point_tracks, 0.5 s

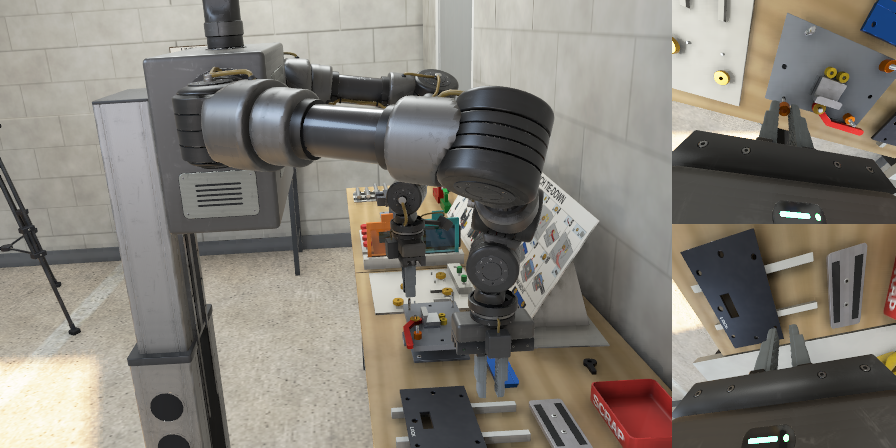R 235 248 919, 6 94 32, 100 -6 -1, 16. L 154 136 1272, 6 95 32, 10 31 -94, 15. Base. Camera 637, -6 -95 -32
0: (491.3, 315.7, 0.881)
1: (477.5, 387.2, 0.919)
2: (501.3, 385.8, 0.919)
10: (406.9, 234.3, 1.233)
11: (409.9, 291.3, 1.255)
12: (406.4, 284.5, 1.288)
base: (0.000, 0.000, 0.000)

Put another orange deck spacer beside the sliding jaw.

0: (491.0, 315.1, 0.882)
1: (477.2, 386.4, 0.921)
2: (501.1, 385.1, 0.920)
10: (406.6, 235.1, 1.234)
11: (409.0, 290.7, 1.263)
12: (407.0, 286.8, 1.282)
